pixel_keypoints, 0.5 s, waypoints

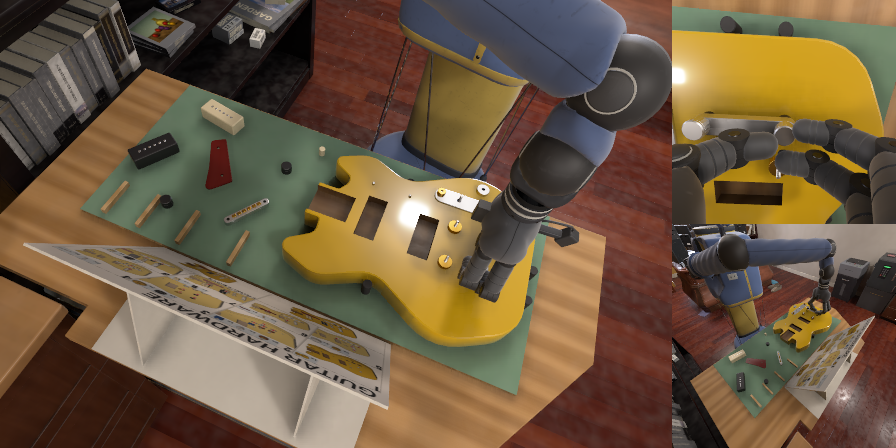R 225 69 723, -8 53 85, -37 78 -51, 4, tips 0 -17 158, 15 17 160, -15 3 157. Base. Camera 716, 8 -52 -85

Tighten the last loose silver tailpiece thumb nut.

R669511494633554499646585489t500492500i500508500m500512501 B500500500
